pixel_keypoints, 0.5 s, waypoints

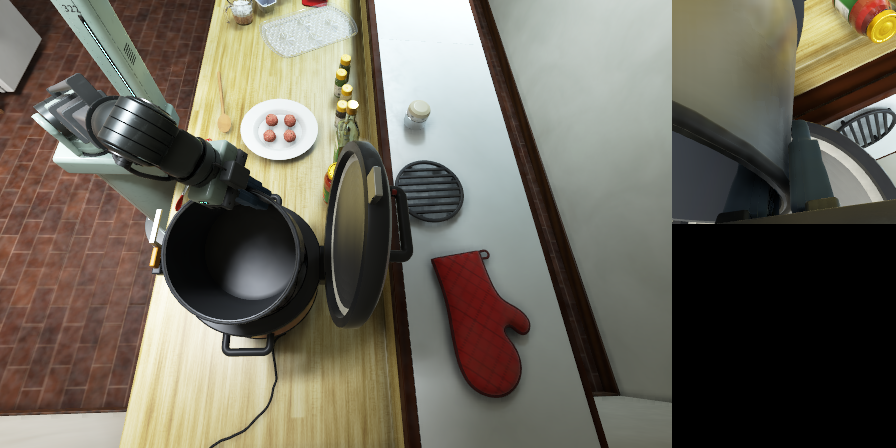R -137 -47 551, 45 29 85, 19 -96 23, 14. Camera 680, 8 -39 -92

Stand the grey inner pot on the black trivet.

R381238534424340496427330504
